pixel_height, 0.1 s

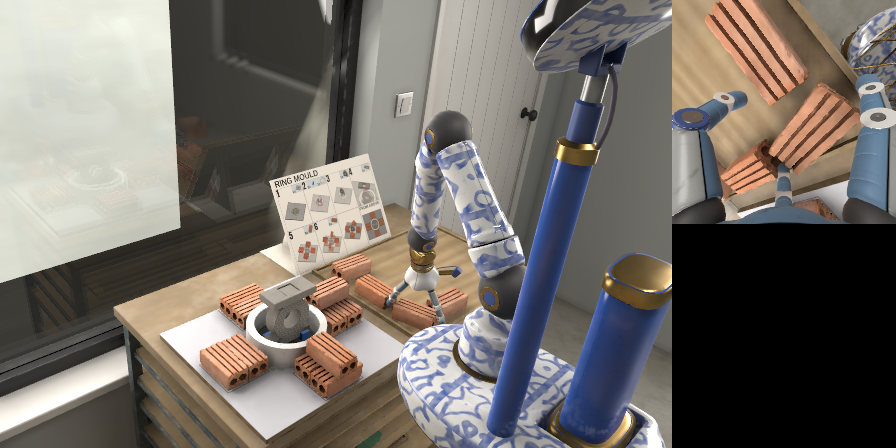R 307 928 1361, 17 94 29, -49 34 -80, 139, tips 0 -54 147, 78 45 144, -77 44 144. Base. Camera 984, 3 46 89, 100 -7 0

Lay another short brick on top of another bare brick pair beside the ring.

R421300056500500500492t500500500i494497503m507497503 B500500500
